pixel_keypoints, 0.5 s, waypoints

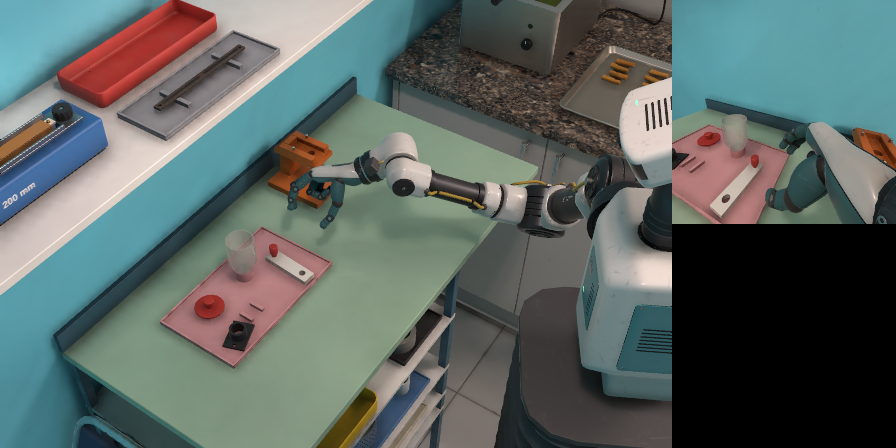R -55 -22 1775, -45 85 28, -84 -50 18, 60, tips 15 10 124, 24 85 125, 6 84 125, -10 40 66, -21 39 60. Base. Camera 2244, -2 -71 -71

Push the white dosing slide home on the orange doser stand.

R453406502460496500428484501t500502500i500497500m500498500r500500500l500500500 B500500500
